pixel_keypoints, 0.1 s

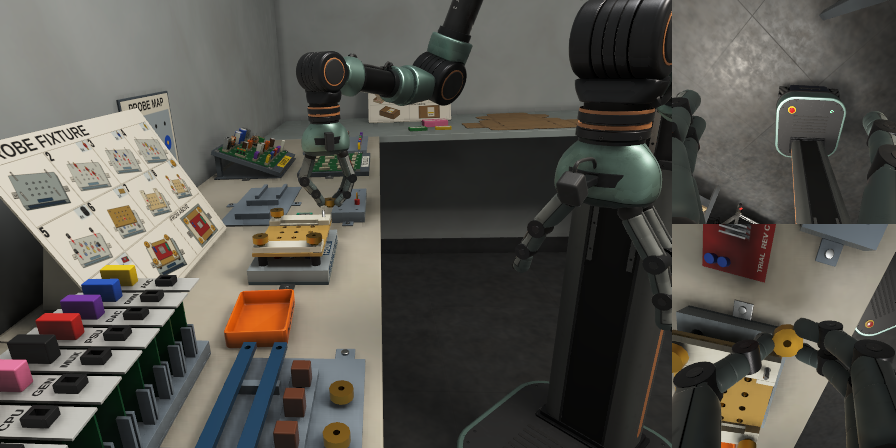R -14 -51 901, 5 94 35, 97 -12 19, 15, tips 0 -16 145, 12 16 146, -12 16 146. L 260 60 475, 5 94 35, -61 -25 75, 126, tips 0 75 145, 12 -74 147, -12 -74 147. Base. Camera 348, -5 -94 -35

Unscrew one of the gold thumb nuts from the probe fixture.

R491395532490483533500482528t500514494i500490497m500488495 L767416500 B500500500
